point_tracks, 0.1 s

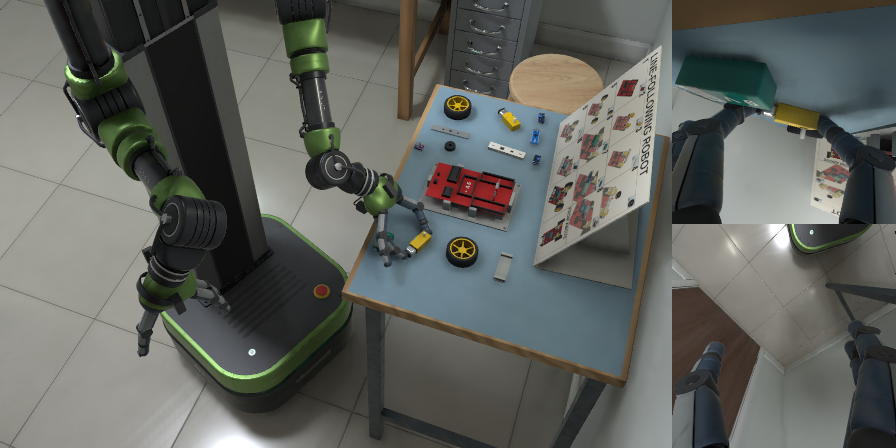R -253 167 1210, 5 60 80, 82 -48 32, 126, tips 0 -75 146, 12 74 147, -12 74 147. L 162 34 1517, 59 80 10, 66 -54 53, 88, tips 0 42 145, 12 -34 150, -12 -93 135. Base. Camera 2059, -5 -60 -80
0: (165.4, 285.0, 1.114)
1: (142.4, 347.4, 1.187)
2: (220.3, 300.9, 1.233)
3: (0.000, -0.075, 0.146)
4: (0.012, 0.074, 0.147)
5: (-0.012, 0.074, 0.147)
10: (379.3, 192.7, 1.506)
11: (428.1, 225.2, 1.546)
12: (396.9, 254.0, 1.489)
13: (0.000, 0.042, 0.145)
14: (0.012, -0.034, 0.150)
15: (-0.012, -0.093, 0.135)
base: (0.000, 0.000, 0.000)

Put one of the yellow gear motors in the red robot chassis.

0: (165.5, 285.1, 1.114)
1: (142.6, 347.5, 1.187)
2: (220.4, 301.0, 1.233)
10: (381.0, 187.3, 1.490)
11: (427.8, 222.3, 1.528)
12: (400.1, 247.6, 1.481)
13: (0.000, 0.034, 0.145)
14: (0.012, -0.017, 0.148)
15: (-0.012, -0.092, 0.135)
